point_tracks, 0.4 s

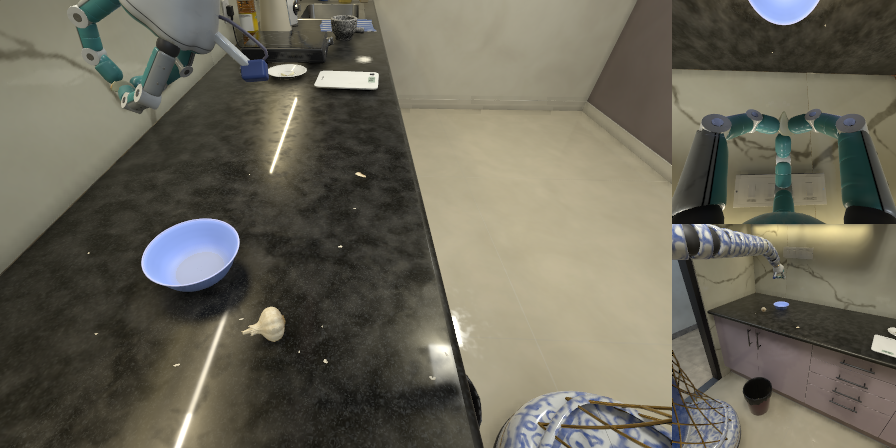R -228 -143 357, -71 54 46, -34 31 -89, 12, tips 0 -14 132, 12 7 132, -12 6 132. Camera 1272, 0 -75 -66
0: (177.0, -6.8, 0.301)
1: (135.4, 89.7, 0.371)
2: (108.3, 88.4, 0.343)
3: (0.000, -0.014, 0.132)
4: (0.012, 0.007, 0.132)
5: (-0.012, 0.006, 0.132)

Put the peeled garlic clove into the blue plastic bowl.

0: (183.1, 18.2, 0.314)
1: (137.3, 106.9, 0.378)
2: (121.2, 106.9, 0.361)
3: (0.000, -0.010, 0.130)
4: (0.008, 0.002, 0.128)
5: (-0.009, 0.003, 0.130)
